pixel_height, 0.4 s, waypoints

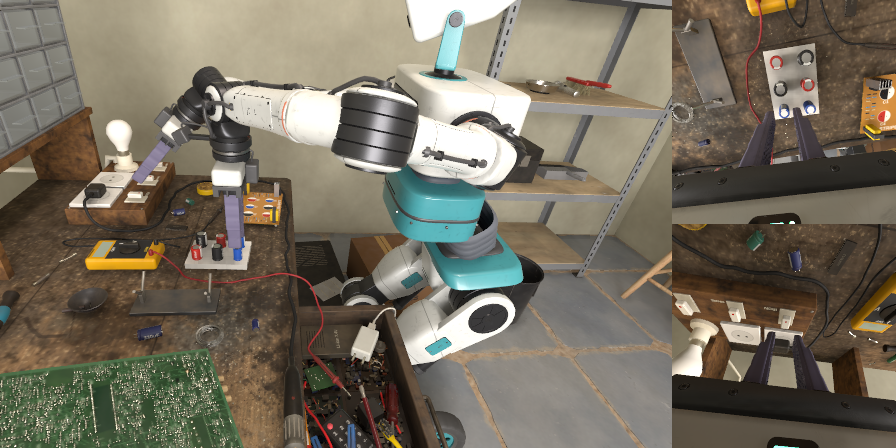R -404 378 791, -64 76 -8, 12 0 -99, 28. L -159 419 626, 0 100 0, -8 0 100, 28. Base. Camera 486, 5 51 86, 100 -9 0

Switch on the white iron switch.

R136189067 L235235068500500500500 B500500500
